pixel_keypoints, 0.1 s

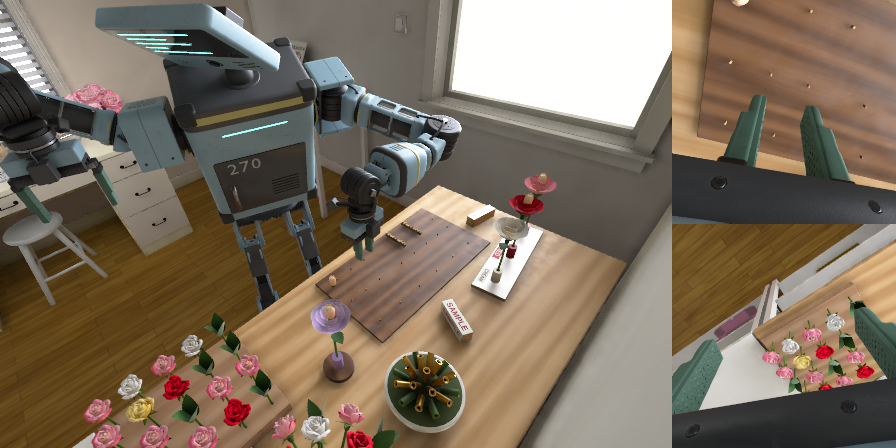R -498 -34 662, 9 77 63, 93 -30 23, 110. L 75 72 907, 10 77 63, 69 -51 51, 30. Base. Camera 780, -9 -77 -63

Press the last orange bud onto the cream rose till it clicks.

R205390500 L506500524516542521503557523 B500500500
